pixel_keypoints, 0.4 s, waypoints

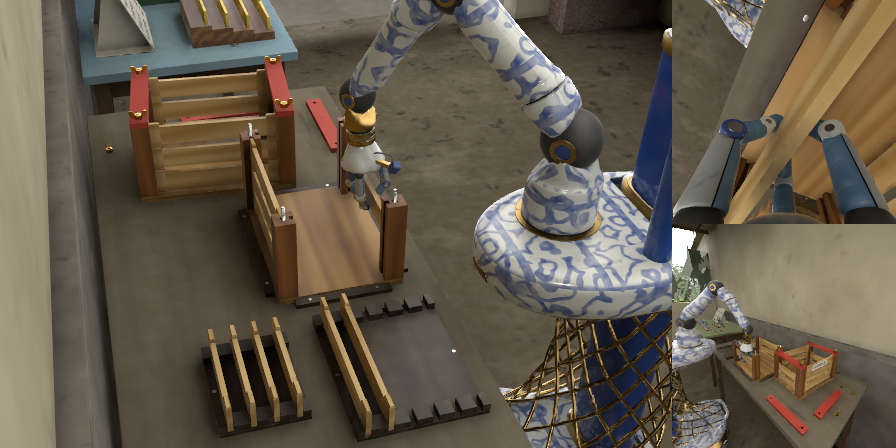R 66 -44 1899, 9 85 52, -96 21 -18, 0, tips 0 -8 144, 6 3 143, -6 3 143. Base. Camera 1953, 0 -80 -59

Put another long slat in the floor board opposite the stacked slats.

R525397503534469502525472502t500500501i499500500m501500500 B500500500
